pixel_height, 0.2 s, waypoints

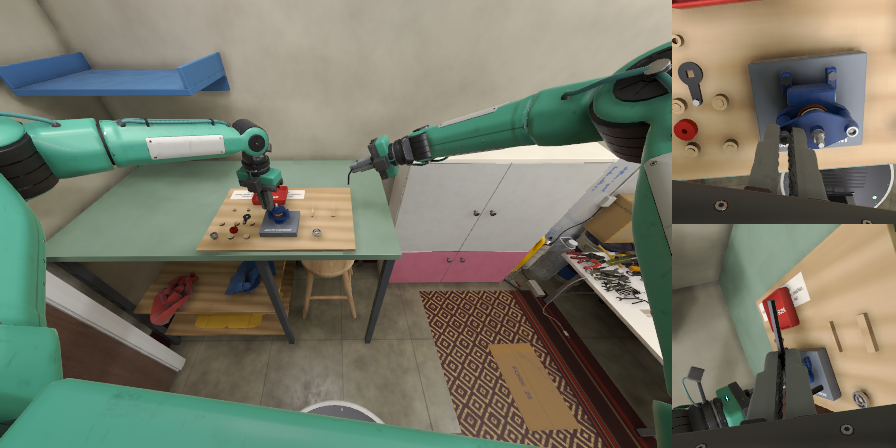R 59 358 621, -81 50 30, 47 87 -16, 4. L -208 433 529, 0 100 0, 96 0 -27, 9. Camera 536, 0 70 72, 100 0 0

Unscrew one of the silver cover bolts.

R354167178500500500496 L267204102500437499497
